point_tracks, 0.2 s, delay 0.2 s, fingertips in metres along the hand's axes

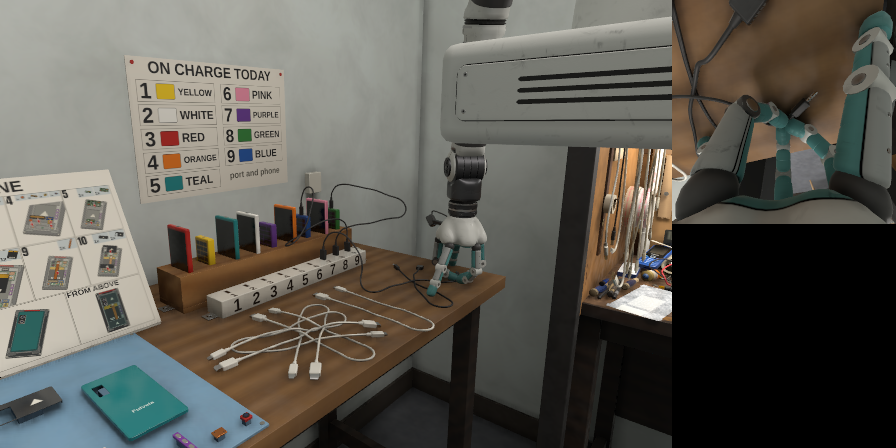R 269 126 989, 0 97 23, 90 10 -42, 0, tips 0 -6 134, 105 -34 136, 5 6 133, -6 6 134, -105 -34 136. Base. Camera 354, -1 -97 -23
0: (460.3, 227.2, 0.961)
1: (452.4, 279.3, 0.993)
2: (461.7, 280.7, 0.985)
3 thumb: (0.000, -0.006, 0.134)
4 index: (0.105, -0.034, 0.136)
5 middle: (0.005, 0.006, 0.133)
6 ring: (-0.006, 0.006, 0.134)
7 little: (-0.105, -0.034, 0.136)
base: (0.000, 0.000, 0.000)

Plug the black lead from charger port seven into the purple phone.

0: (459.9, 210.5, 0.953)
1: (452.2, 263.4, 0.986)
2: (461.2, 265.0, 0.975)
3 thumb: (0.000, 0.007, 0.122)
4 index: (0.099, -0.032, 0.140)
5 middle: (-0.003, -0.004, 0.123)
6 ring: (0.003, -0.004, 0.123)
7 little: (-0.099, -0.032, 0.141)
